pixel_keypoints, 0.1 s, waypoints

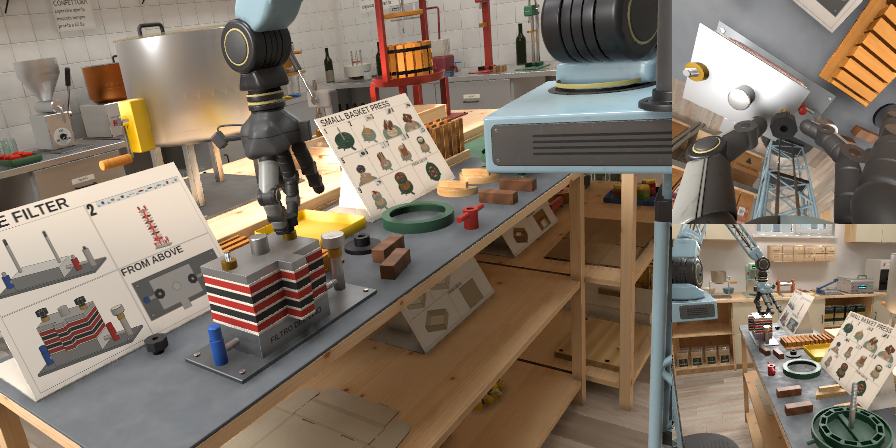R -85 -17 1018, 14 94 30, 20 -32 92, 44, tips 0 -35 176, 30 125 157, 0 32 178, -30 122 159. Base. Camera 472, -13 -94 -30

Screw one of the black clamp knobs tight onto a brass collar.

R437379500457489498442477500t500500500i500501500m500500500r500501498 B500500500
